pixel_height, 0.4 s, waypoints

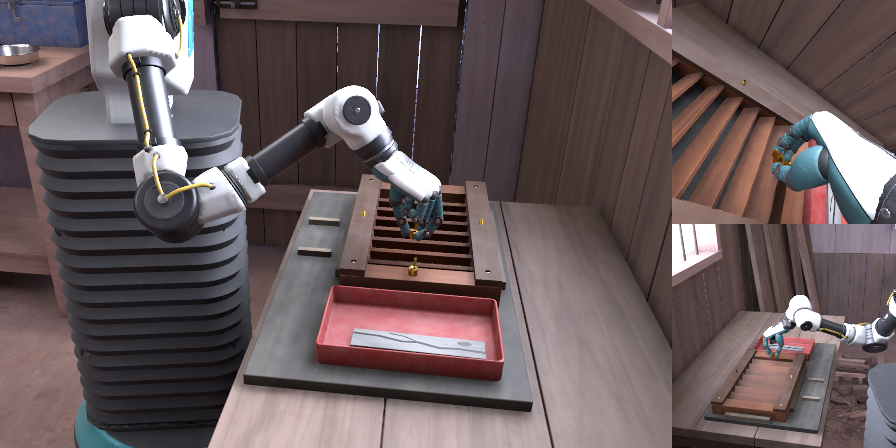R 132 500 954, 1 100 0, 97 -1 -24, 7, tips 15 35 124, 24 57 125, 6 57 125, -10 42 56, -22 42 51. Base. Camera 603, 1 46 89, 100 -1 0

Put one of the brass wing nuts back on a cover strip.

R381211103501492500493t501511497i498493498m500495498r500501500l500500500 B500500500
